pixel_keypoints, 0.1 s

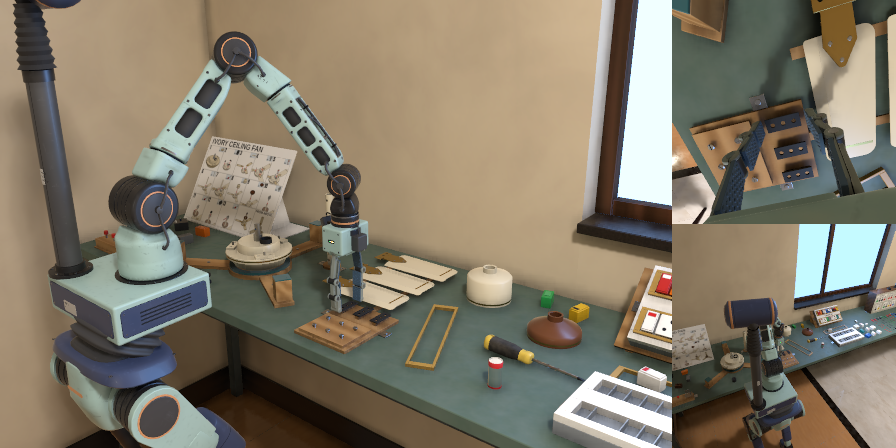R 26 171 1547, 3 95 32, 67 -26 70, 64. Base. Camera 689, -3 -95 -31

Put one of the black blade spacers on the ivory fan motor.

R509536500500615504519601496
